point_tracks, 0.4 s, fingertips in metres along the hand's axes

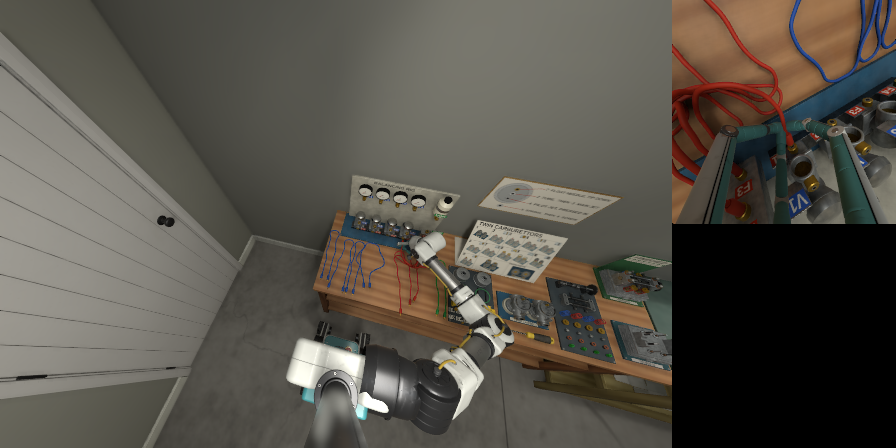R 369 122 1241, -17 14 98, -33 -94 8, 1, tips 0 -6 199, 8 4 199, -6 -2 199. Base. Camera 1183, 0 -51 -86
0: (412.4, 243.9, 1.124)
1: (402.2, 246.9, 1.240)
2: (400.9, 243.3, 1.242)
3 thumb: (0.000, -0.006, 0.199)
4 index: (0.008, 0.004, 0.199)
5 middle: (-0.006, -0.002, 0.199)
base: (0.000, 0.000, 0.000)

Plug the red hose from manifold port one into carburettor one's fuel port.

0: (411.1, 248.5, 1.116)
1: (402.6, 252.0, 1.235)
2: (399.2, 241.9, 1.235)
3 thumb: (0.000, 0.019, 0.188)
4 index: (-0.025, -0.015, 0.182)
5 middle: (0.025, -0.015, 0.182)
